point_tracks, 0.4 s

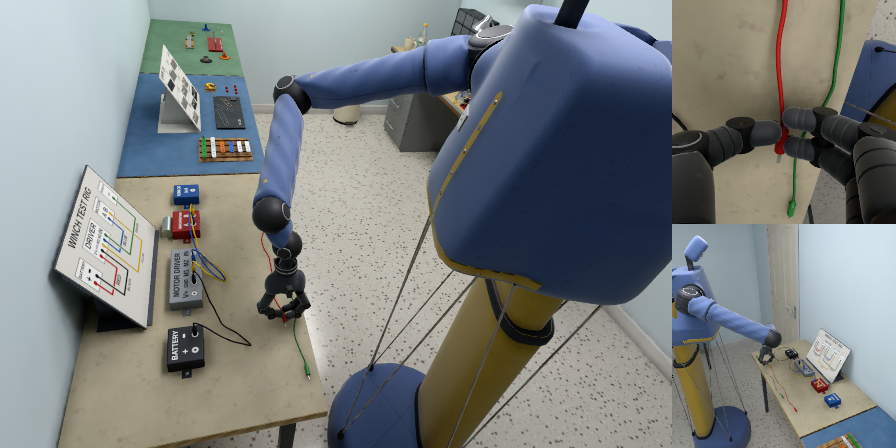R -152 264 1195, -11 80 59, 93 -12 34, 0, tips 0 -14 158, 15 8 160, -15 11 160. Base. Camera 1017, 13 -76 -64
0: (284.1, 284.4, 1.125)
1: (279.2, 314.7, 1.192)
2: (286.0, 313.3, 1.199)
3: (0.000, -0.014, 0.158)
4: (0.015, 0.008, 0.160)
5: (-0.015, 0.011, 0.160)
base: (0.000, 0.000, 0.000)

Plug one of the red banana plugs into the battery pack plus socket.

0: (283.5, 275.0, 1.111)
1: (279.1, 308.1, 1.172)
2: (286.1, 307.2, 1.178)
3: (0.000, -0.003, 0.152)
4: (0.015, -0.002, 0.155)
5: (-0.015, 0.001, 0.155)
